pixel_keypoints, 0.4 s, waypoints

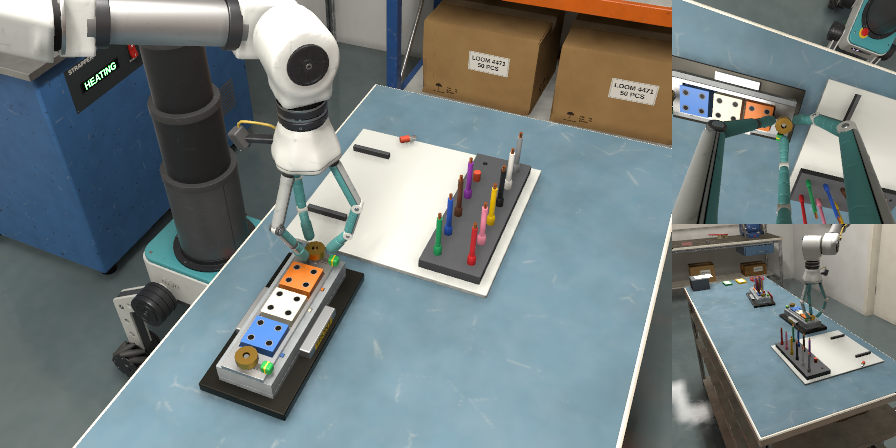R -29 27 980, 5 74 67, 64 -54 55, 31, tips 0 -21 199, 19 11 200, -19 11 200. Base. Camera 754, -5 -74 -67

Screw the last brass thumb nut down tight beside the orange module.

R472424499484545496473512501t500500500i499500500m500500500 B500500500
